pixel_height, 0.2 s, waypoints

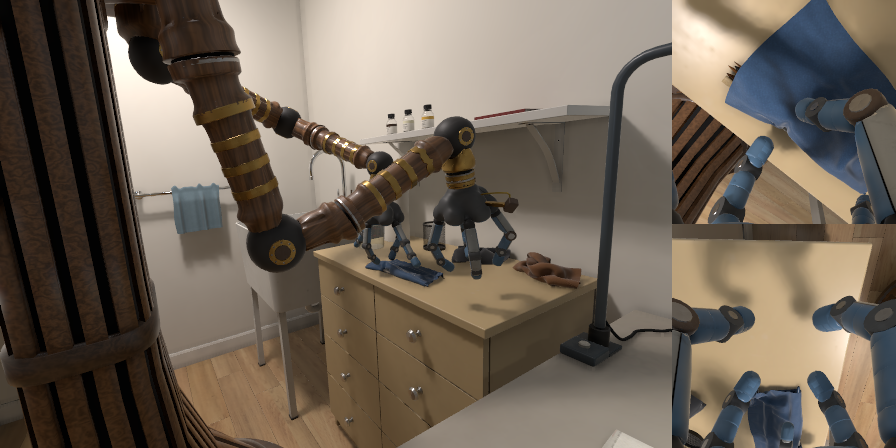R 294 244 740, 18 98 10, -95 14 27, 80, tips 0 -50 179, 49 0 179, 0 49 178, -49 0 178. L 130 302 1018, 0 100 0, 84 0 54, 38, tips 0 29 179, 145 0 159, 0 -29 179, -137 0 165. Base. Camera 494, -1 18 98, 100 7 0

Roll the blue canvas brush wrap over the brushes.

R472261249500500500501t500500500i500500500m500500500r500500500 L383260178500500500499i502500499m500500499r494500495 B500500500
